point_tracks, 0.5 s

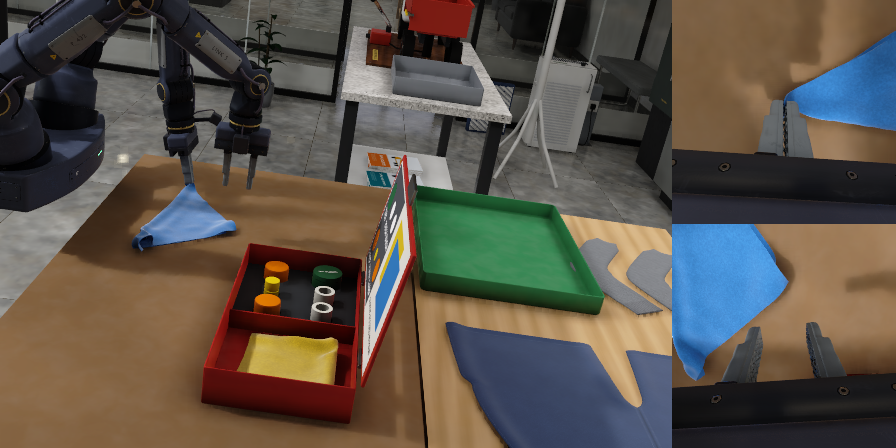R -212 -92 1716, -16 91 39, 99 15 5, 40. L -364 -114 1976, 7 92 37, -6 38 -92, 2. Base. Camera 1573, 13 -91 -39
0: (243.2, 127.0, 1.669)
1: (222.9, 178.0, 1.714)
2: (250.5, 182.3, 1.718)
10: (180.9, 130.1, 1.931)
11: (187.0, 178.4, 1.966)
12: (189.0, 175.6, 1.986)
base: (0.000, 0.000, 0.000)

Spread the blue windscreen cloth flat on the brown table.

0: (242.4, 135.0, 1.682)
1: (223.9, 187.5, 1.718)
2: (249.1, 188.0, 1.738)
10: (180.9, 130.1, 1.931)
11: (187.1, 178.3, 1.966)
12: (189.0, 175.7, 1.985)
